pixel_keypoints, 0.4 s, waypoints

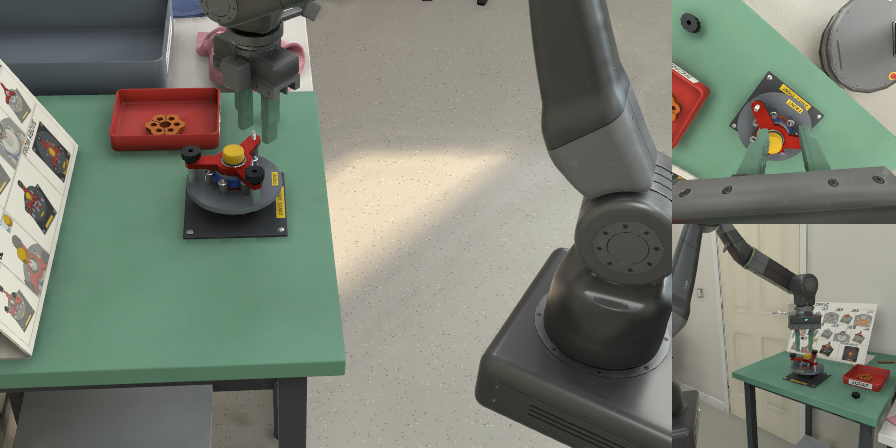R -103 -129 1294, -3 76 64, 74 45 -50, 34. Base. Camera 1705, 3 -77 -64

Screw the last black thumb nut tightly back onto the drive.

R425179560407297543446294569 B500500500
